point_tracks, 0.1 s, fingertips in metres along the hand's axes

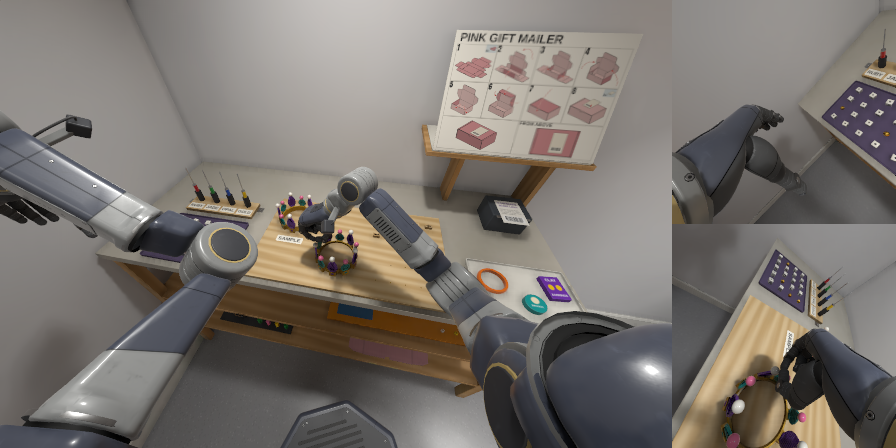R -58 48 648, 3 71 71, -92 -25 29, 0, tips 17 39 106, 19 51 108, 7 43 69, -10 41 62, -22 40 56. L -509 -4 441, 0 71 71, 89 32 -32, 96, tips 15 12 123, 21 -106 124, 4 -106 125, -13 -107 122, -28 -104 102. Base. Camera 590, 0 -70 -71
0: (310.1, 208.0, 0.563)
1: (317.8, 240.6, 0.645)
2: (311.5, 238.7, 0.651)
3 thumb: (0.017, 0.039, 0.106)
4 index: (0.019, 0.051, 0.108)
5 middle: (0.007, 0.043, 0.069)
6 ring: (-0.010, 0.041, 0.062)
7 little: (-0.022, 0.040, 0.056)
10: (10.1, 166.4, 0.356)
11: (89.0, 231.0, 0.422)
12: (57.3, 212.0, 0.459)
13 thumb: (0.015, 0.012, 0.123)
14 index: (0.021, -0.106, 0.124)
15 middle: (0.004, -0.106, 0.125)
16 ring: (-0.013, -0.107, 0.122)
17 little: (-0.028, -0.104, 0.102)
base: (0.000, 0.000, 0.000)

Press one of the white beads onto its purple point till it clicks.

0: (309.6, 209.0, 0.562)
1: (317.4, 241.7, 0.643)
2: (311.1, 239.8, 0.649)
3 thumb: (0.017, 0.041, 0.106)
4 index: (0.020, 0.048, 0.106)
7 little: (-0.021, 0.040, 0.056)
10: (10.5, 166.4, 0.356)
11: (89.2, 230.9, 0.423)
12: (57.5, 211.9, 0.459)
